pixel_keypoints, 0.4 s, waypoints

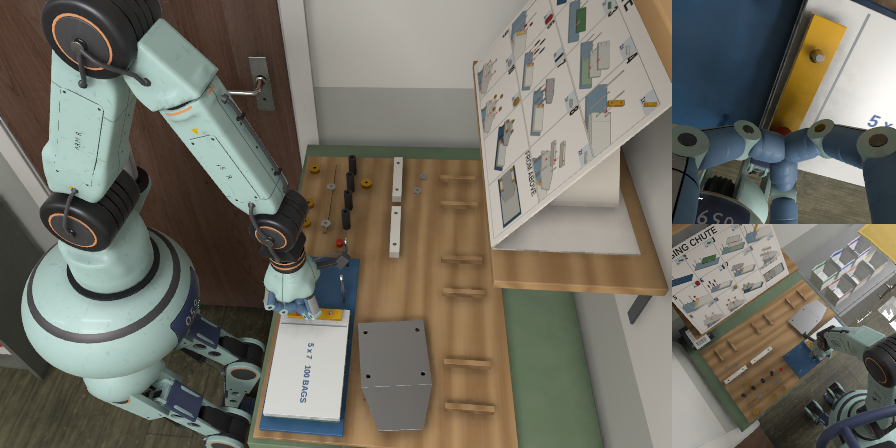R -67 156 1023, 7 65 76, -28 74 -61, 0, tips 0 -6 131, 5 3 132, -6 3 131. Base. Camera 932, -6 -65 -76

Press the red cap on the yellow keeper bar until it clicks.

R453563493464610498459633490t500516488i479488480m521488481 B500500500
